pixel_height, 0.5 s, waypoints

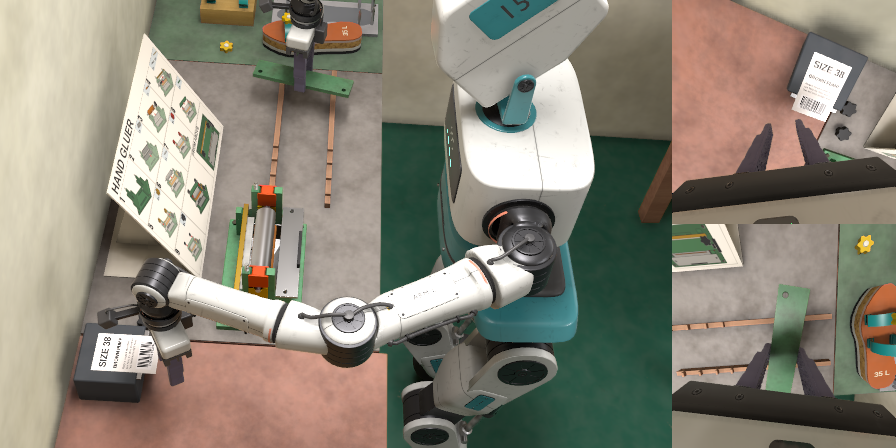R 9 1518 1581, 0 100 0, 25 0 97, 47. L -206 1500 837, 0 100 0, -45 0 89, 43. Base. Camera 1616, 4 79 61, 100 -5 0

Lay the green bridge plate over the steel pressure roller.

R286120158500563500490 L170365116 B500500500
